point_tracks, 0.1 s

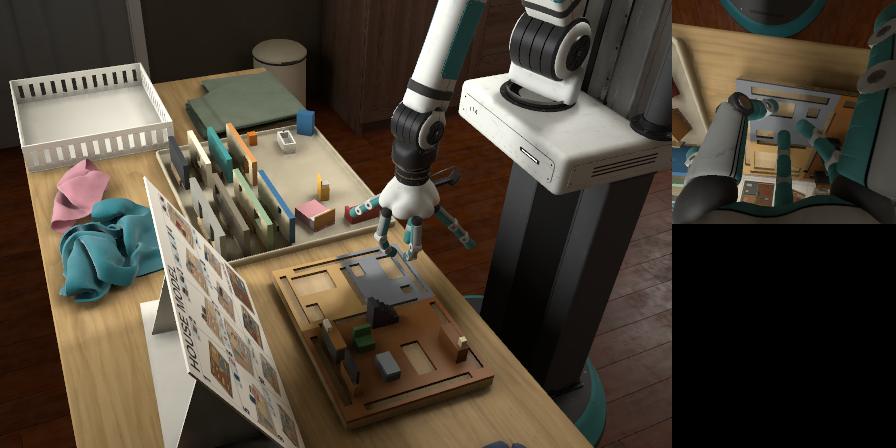R 125 39 1264, -3 80 60, -39 55 -74, 33, tips 0 -25 147, 113 -37 129, 15 20 146, -14 20 147, -113 -37 129. Base. Camera 867, 3 -80 -60
0: (409.3, 190.1, 1.191)
1: (407.6, 235.9, 1.283)
2: (398.3, 252.5, 1.244)
3: (0.000, -0.025, 0.147)
4: (0.113, -0.037, 0.129)
5: (0.015, 0.020, 0.146)
6: (-0.014, 0.020, 0.147)
7: (-0.113, -0.037, 0.129)
base: (0.000, 0.000, 0.000)

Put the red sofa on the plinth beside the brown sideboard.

0: (402.9, 181.6, 1.213)
1: (405.8, 229.0, 1.302)
2: (388.4, 241.5, 1.270)
5: (0.014, 0.020, 0.146)
